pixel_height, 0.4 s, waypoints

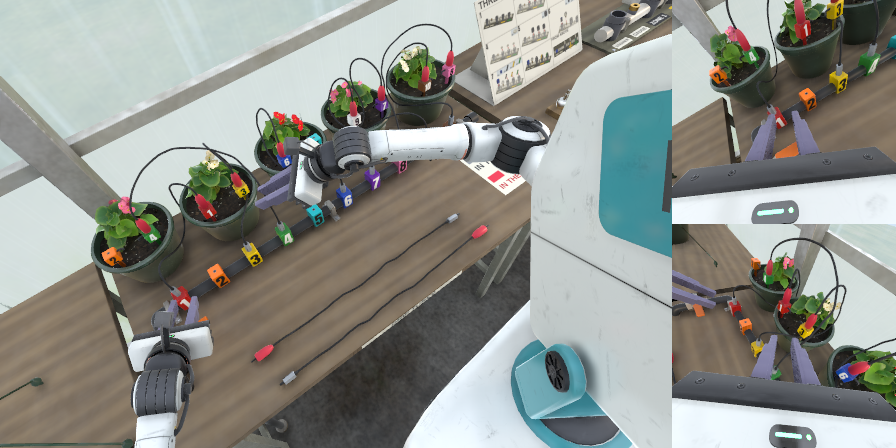R -231 618 498, -79 60 12, 7 -11 99, 26. L -407 706 289, -31 58 75, 95 19 24, 30. Base. Camera 813, -10 83 55, 99 12 0

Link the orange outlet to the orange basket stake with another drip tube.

R322195173508483458500 L201313114457530510500 B500500500
